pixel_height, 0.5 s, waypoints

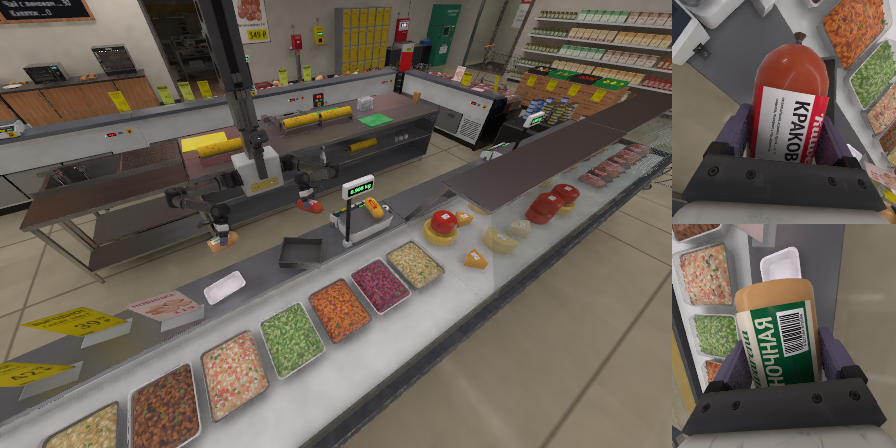R -638 978 852, -11 87 -47, -62 31 72, 76. L -167 969 1143, 26 88 -40, -35 -30 -89, 73. Base. Camera 1257, 0 71 71, 100 0 0

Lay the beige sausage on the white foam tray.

R221240282500500500491 L310204293500500500491 B500460500
